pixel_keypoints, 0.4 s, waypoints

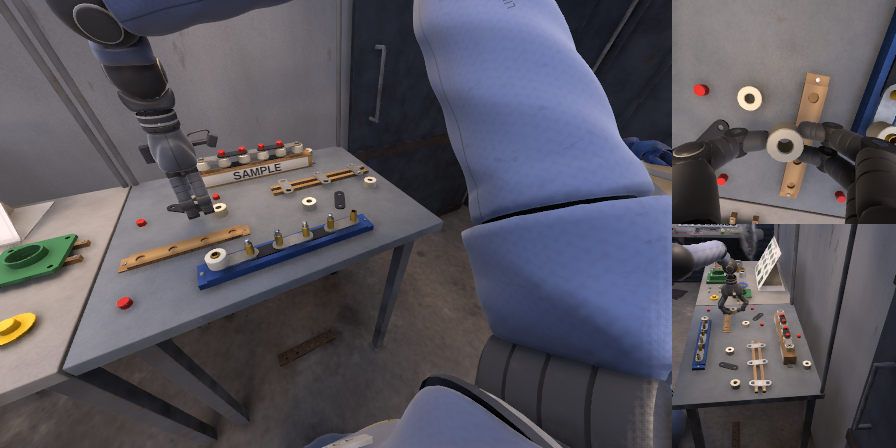R -322 -42 528, -2 76 65, 56 55 -62, 30, tips 0 -28 158, 15 25 160, -15 24 160. Base. Camera 383, 0 -77 -64

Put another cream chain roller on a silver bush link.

R375436278396510309399526313t500507497i500493498m500494498 B500500500
